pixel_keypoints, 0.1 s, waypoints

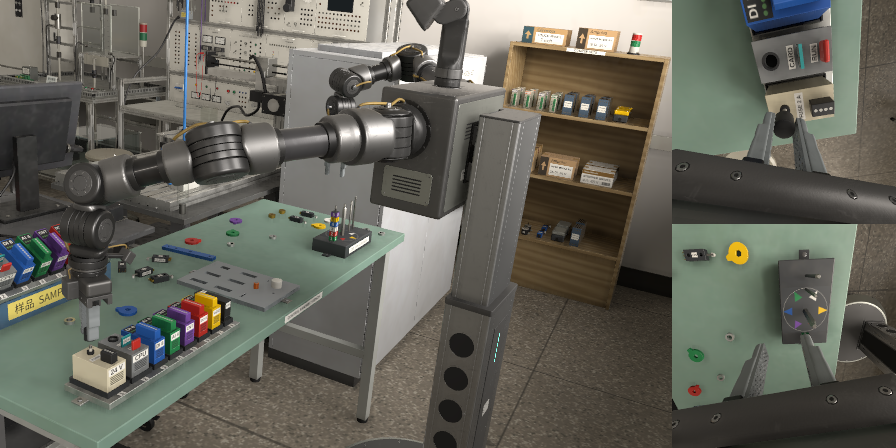R -4 -167 2170, -9 95 31, 96 17 -24, 39. L -469 202 1290, -9 95 31, 63 30 -72, 22. Base. Camera 761, 9 -95 -31

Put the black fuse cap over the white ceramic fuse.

R501366500489419500506423500 L254577502259668504252657500 B500500500
